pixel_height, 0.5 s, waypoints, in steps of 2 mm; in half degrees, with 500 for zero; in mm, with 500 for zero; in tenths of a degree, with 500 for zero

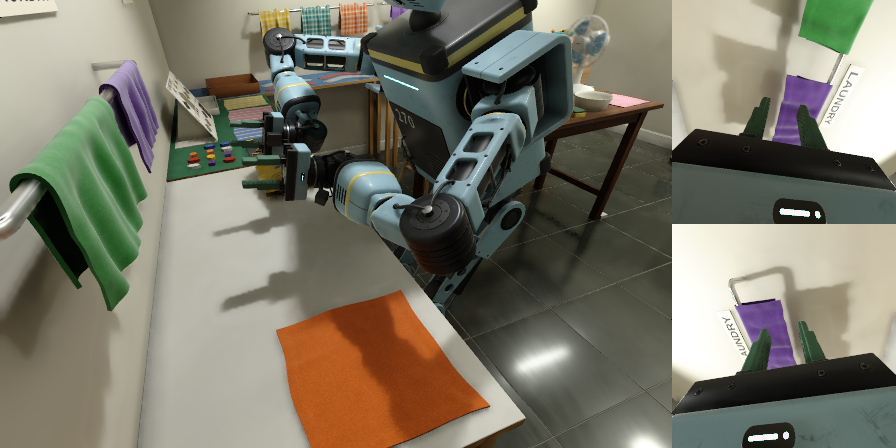R -276 295 862, -93 -20 -31, -19 98 -6, 39. L -192 297 630, -92 -19 -33, 18 -98 6, 38. Base. Camera 1349, -3 56 83, 100 5 0

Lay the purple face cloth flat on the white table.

R188138531485500545505 L190178530485499545505
